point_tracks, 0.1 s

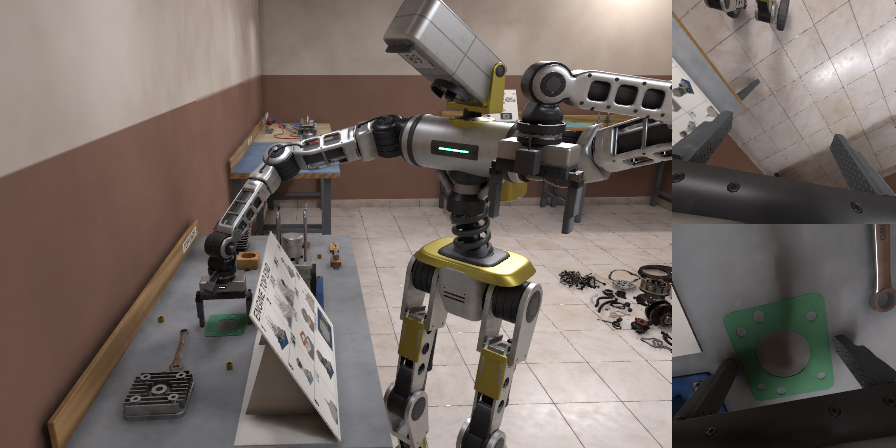R -286 252 1330, 0 95 32, -100 3 -9, 110. L 311 -11 823, 0 95 32, 73 22 -64, 110. Base. Camera 1431, 0 -95 -32
0: (221.8, 277.6, 1.292)
1: (250.1, 318.7, 1.335)
2: (199.5, 320.9, 1.324)
10: (537.7, 141.7, 0.785)
11: (569.8, 225.0, 0.781)
12: (490.7, 208.3, 0.865)
base: (0.000, 0.000, 0.000)

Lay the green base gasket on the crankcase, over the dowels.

0: (221.9, 278.0, 1.292)
1: (247.7, 319.1, 1.335)
2: (202.2, 321.2, 1.325)
10: (537.3, 141.7, 0.785)
11: (569.5, 225.0, 0.781)
12: (490.4, 208.3, 0.865)
